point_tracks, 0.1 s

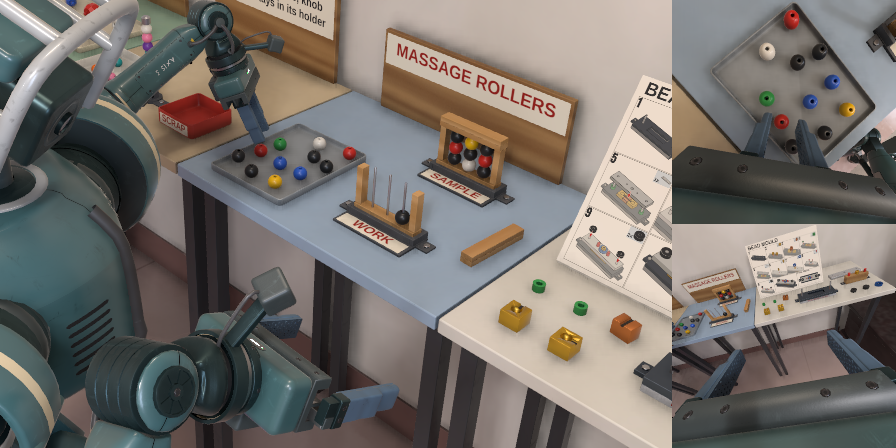R -2 118 817, 63 3 77, 69 42 -59, 110. L -132 -162 1634, 34 81 47, -10 53 -84, 33. Base. Camera 820, 4 -84 -55
0: (233.1, 372.0, 0.725)
1: (282.9, 323.2, 0.856)
2: (387.0, 399.3, 0.779)
10: (230.9, 67.4, 1.578)
11: (255.9, 136.0, 1.612)
12: (260.9, 122.4, 1.656)
base: (0.000, 0.000, 0.000)

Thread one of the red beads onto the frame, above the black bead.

10: (231.1, 71.8, 1.582)
11: (255.9, 140.1, 1.616)
12: (260.9, 126.5, 1.660)
